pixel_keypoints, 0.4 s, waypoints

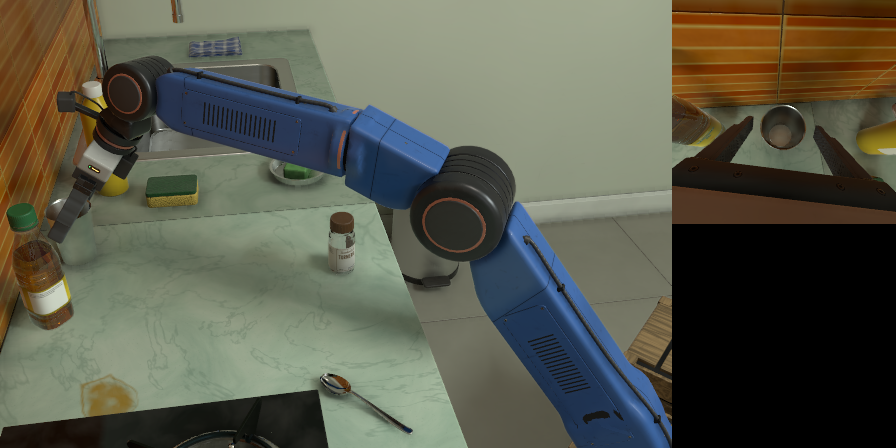R -436 -18 1139, -57 66 50, 6 -57 82, 108. Camera 725, 0 -82 -57

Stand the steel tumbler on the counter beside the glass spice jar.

R252432515209540515238474514
